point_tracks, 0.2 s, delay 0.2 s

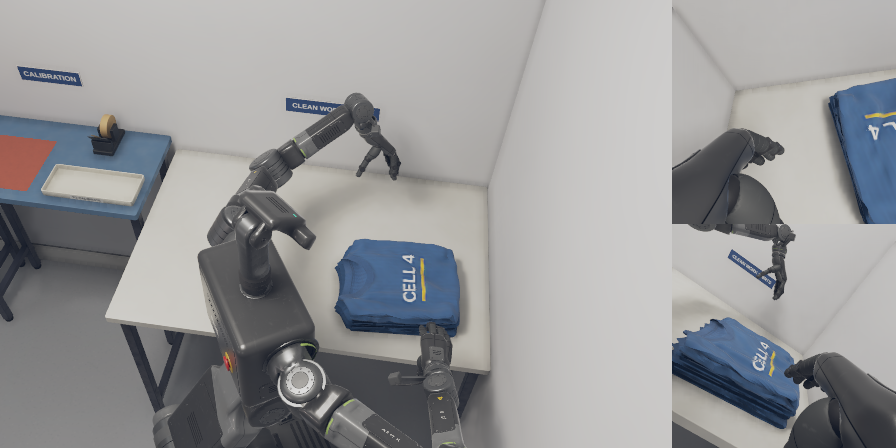R 217 321 1665, -7 26 96, 13 -95 27, 96, tips 15 -12 123, 21 106 124, 4 107 125, -13 107 122, -28 104 102. L 123 -147 1972, -22 86 45, -92 -3 -39, 96, tips 15 12 123, 21 -104 125, 4 -106 126, -13 -107 122, -28 -103 103. Base. Camera 2444, 4 -65 -76
0: (430.8, 346.5, 1.550)
1: (418.7, 373.7, 1.650)
2: (423.3, 327.5, 1.681)
3: (0.015, -0.012, 0.123)
4: (0.021, 0.106, 0.124)
5: (0.004, 0.107, 0.125)
6: (-0.013, 0.107, 0.122)
7: (-0.028, 0.104, 0.102)
10: (386.3, 136.5, 1.918)
11: (358.5, 172.5, 1.949)
12: (393.3, 174.7, 1.994)
13: (0.015, 0.012, 0.123)
14: (0.021, -0.104, 0.125)
15: (0.004, -0.106, 0.126)
16: (-0.013, -0.107, 0.122)
17: (-0.028, -0.103, 0.103)
base: (0.000, 0.000, 0.000)

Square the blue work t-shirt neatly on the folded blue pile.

done
